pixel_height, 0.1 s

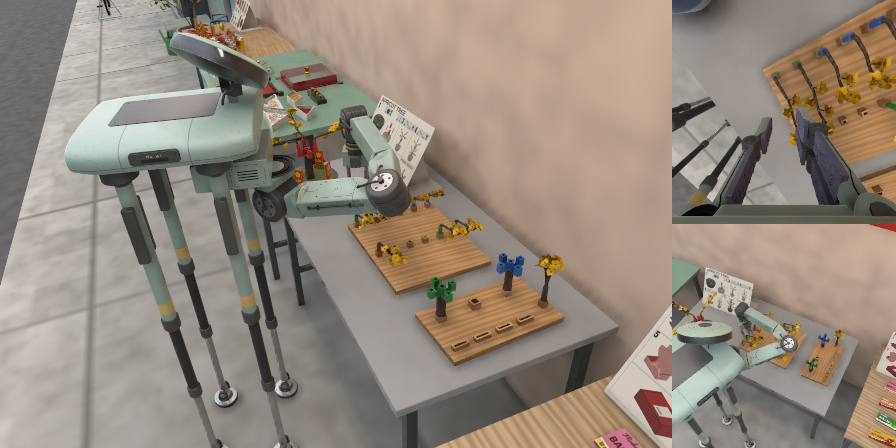R 1 866 1494, -1 100 -1, 99 1 -12, 30. Base. Camera 1070, -5 56 83, 100 8 0

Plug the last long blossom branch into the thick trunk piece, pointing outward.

R367201183501480499500 B500500500
